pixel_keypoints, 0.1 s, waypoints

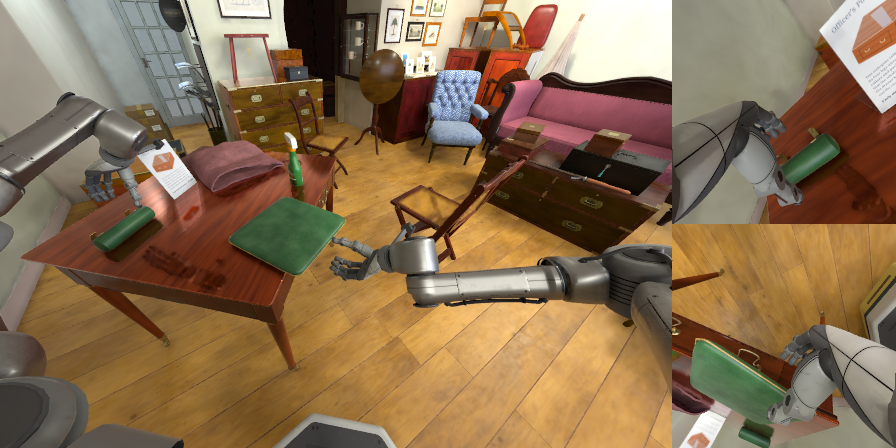R 4 78 641, -88 -31 35, 0 76 66, 75, tips 11 5 134, 25 96 135, 6 97 135, -12 97 131. L -633 -75 667, -12 84 53, 97 20 -10, 90, tips 10 2 134, 25 -105 136, 6 -104 135, -11 -105 132. Base. Head 9 41. Camera 1153, 0 -75 -66

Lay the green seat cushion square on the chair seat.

R538559508500520512499551503t501502500i500498500m500499500r500498500 L272403504303467505274458503t500498500i500501500m500500500r500501500 B499500500
